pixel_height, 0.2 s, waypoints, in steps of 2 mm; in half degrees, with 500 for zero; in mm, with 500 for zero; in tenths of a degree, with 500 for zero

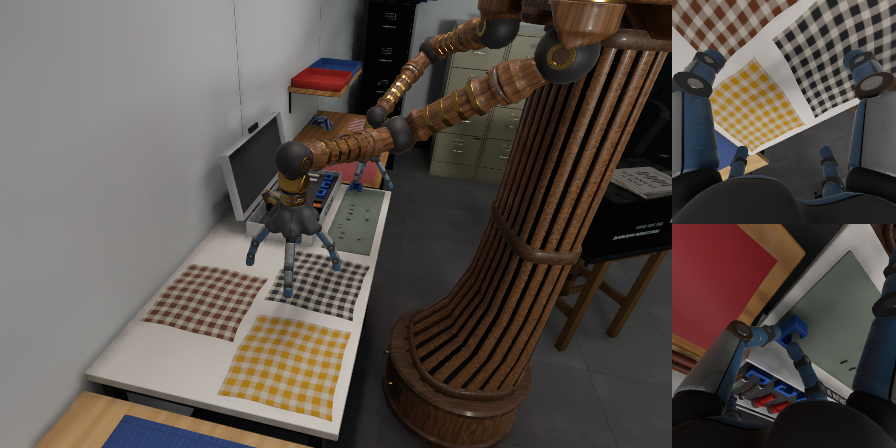R 139 762 1609, -18 98 5, -29 0 -96, 19, tips 0 -19 179, 146 0 158, 0 19 179, -146 0 158. L -72 640 830, 0 100 0, 2 0 100, 195, tips 0 110 179, 110 0 179, 0 -110 179, -110 0 179. Base. Camera 1640, 3 53 85, 100 -6 0

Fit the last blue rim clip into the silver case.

R357178435t500500500i500500500m500500501r500500500 L293262500500500500500 B500500500
